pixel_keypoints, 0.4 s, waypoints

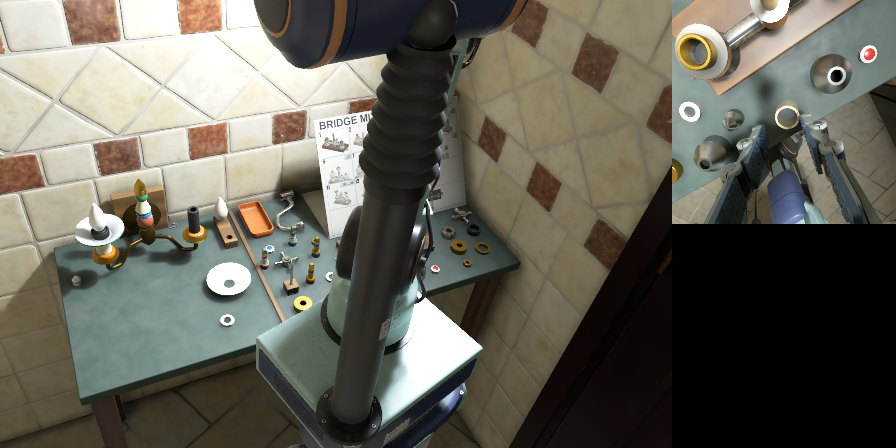R 133 94 1364, -10 74 66, 99 -2 17, 41. Base. Camera 1049, 9 -74 -67

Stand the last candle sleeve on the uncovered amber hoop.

R564522523543578523569577522 B500500500
